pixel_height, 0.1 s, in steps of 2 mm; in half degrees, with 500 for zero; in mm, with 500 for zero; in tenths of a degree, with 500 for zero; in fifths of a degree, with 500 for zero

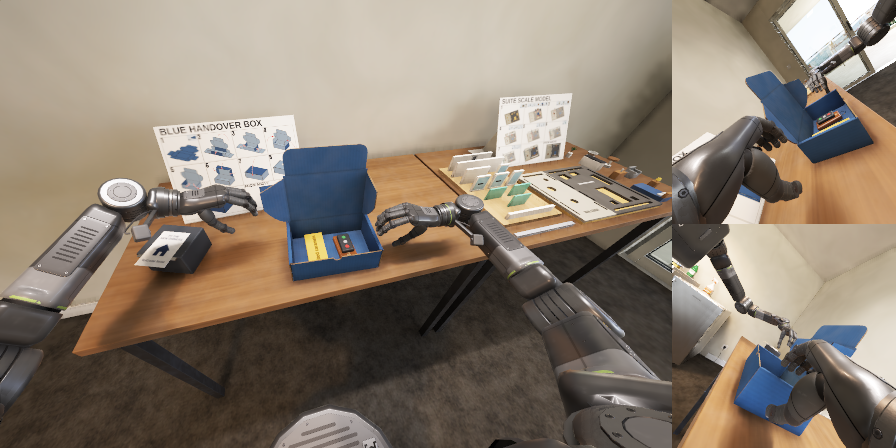R 156 449 417, -72 68 -12, -67 -73 -11, 62, tips 15 8 125, 20 86 125, 4 85 125, -12 86 122, -28 88 109. L -234 398 422, 47 86 22, -77 52 -38, 62, tips 15 -8 124, 21 -85 125, 4 -85 126, -12 -86 121, -27 -86 110. Base. Head -14 39. Camera 1331, 1 69 72, 100 -2 0

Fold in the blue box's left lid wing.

R388237440500496500501t500500500i500500500m500500500r500500500l501500500 L235203475497478508500t500500500i500500500m500500500r500501500l500497499 B500500500
